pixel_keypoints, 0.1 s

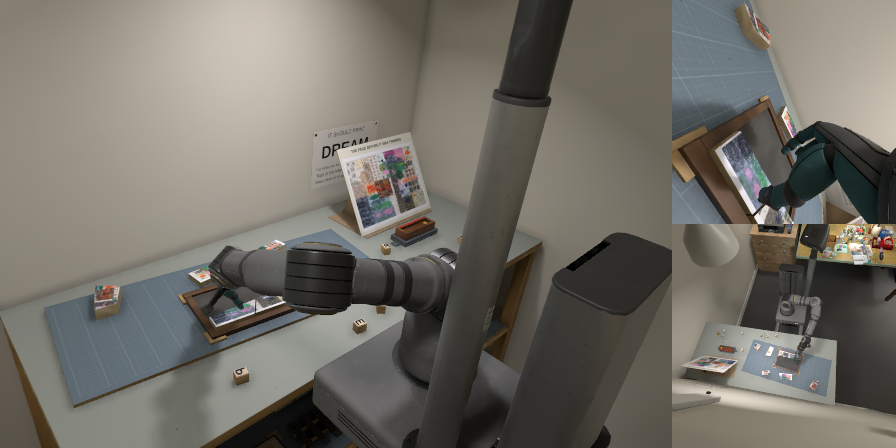R -232 165 1092, 20 68 70, -62 -47 63, 33, tips 12 8 104, 13 71 106, 6 37 53. Base. Camera 738, 7 -88 -46

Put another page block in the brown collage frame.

R387531529402601520388575524t501491500i500508500m500501506 B500500500
